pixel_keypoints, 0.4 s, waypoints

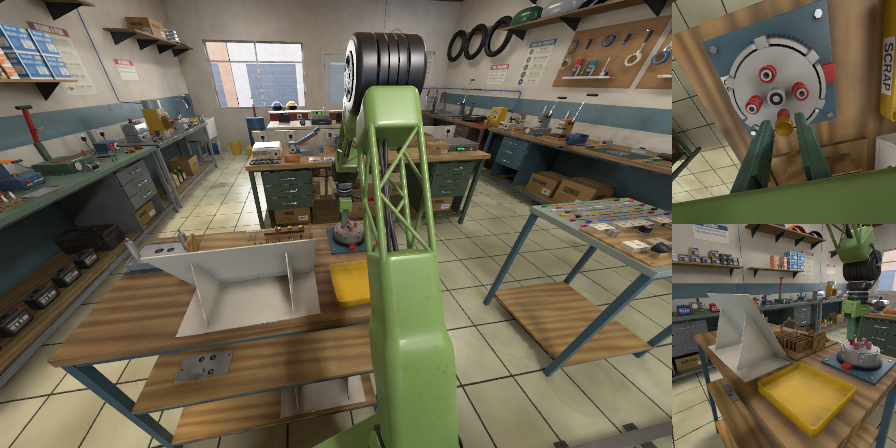R 31 -3 990, 0 85 53, 14 53 -84, 28. Base. Head -22 32. Camera 623, 0 -84 -54

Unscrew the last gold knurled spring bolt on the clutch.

R506461500508494497503501503 B500500500
